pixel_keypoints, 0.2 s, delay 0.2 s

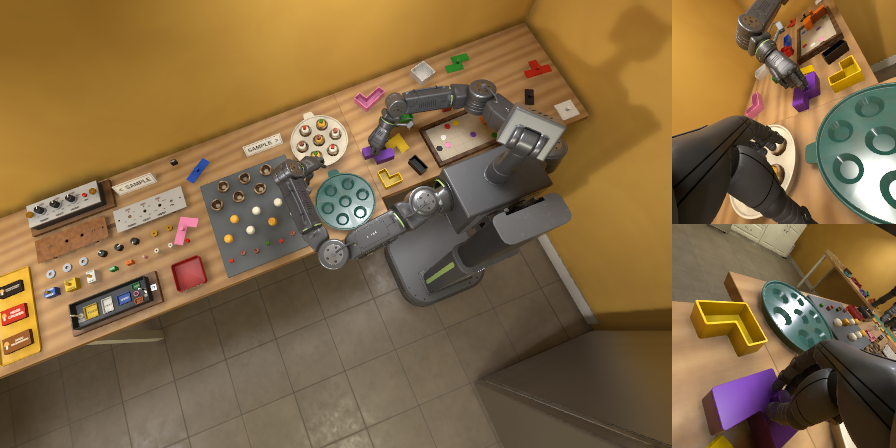R 171 -290 1437, 5 28 96, -61 77 -20, 11, tips 13 28 105, 18 52 106, 4 51 106, -7 27 56, -16 28 53. L -75 -174 1309, 5 28 96, -62 76 -19, 81, tips 13 10 103, 18 -89 104, 3 -90 105, -11 -90 102, -24 -88 86. Base. Camera 2175, -5 -28 -96

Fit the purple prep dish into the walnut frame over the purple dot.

R544366500543387499541391501t500509498i500498500m500492497r500500500l501500500 L474404500 B500500500
